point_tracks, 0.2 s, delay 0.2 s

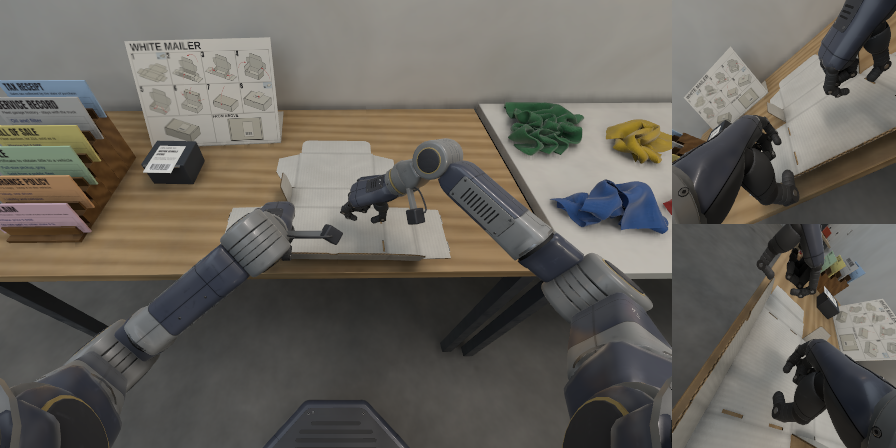R 66 -11 685, 1 51 86, -99 -13 9, 18, tips 16 24 114, 17 69 115, 6 43 72, -10 40 64, -21 39 57. L -100 31 614, -2 51 86, 6 86 -50, 26, tips 16 -19 106, 16 -75 107, 6 -43 74, -10 -40 66, -21 -39 59. Base. Head 0 52. Camera 1376, 0 -62 -79
0: (366.9, 187.4, 0.582)
1: (370.8, 219.5, 0.683)
2: (354.9, 217.5, 0.687)
3: (0.016, 0.024, 0.114)
4: (0.017, 0.069, 0.115)
5: (0.006, 0.043, 0.072)
6: (-0.010, 0.040, 0.064)
7: (-0.021, 0.039, 0.057)
10: (279.5, 206.1, 0.511)
11: (287.6, 247.2, 0.603)
12: (288.0, 228.2, 0.626)
13: (0.016, -0.019, 0.106)
14: (0.016, -0.075, 0.107)
15: (0.006, -0.043, 0.074)
16: (-0.010, -0.040, 0.066)
17: (-0.021, -0.039, 0.059)
base: (0.000, 0.000, 0.000)
head: (-0.001, 0.901)

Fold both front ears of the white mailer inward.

0: (391.4, 190.2, 0.553)
1: (393.2, 228.3, 0.647)
2: (375.2, 220.4, 0.660)
3: (0.016, 0.018, 0.107)
4: (0.016, 0.072, 0.107)
5: (0.006, 0.043, 0.074)
6: (-0.010, 0.040, 0.066)
7: (-0.021, 0.039, 0.060)
10: (241.2, 209.6, 0.521)
11: (251.7, 252.1, 0.608)
12: (260.2, 237.3, 0.629)
13: (0.016, -0.022, 0.107)
14: (0.017, -0.069, 0.108)
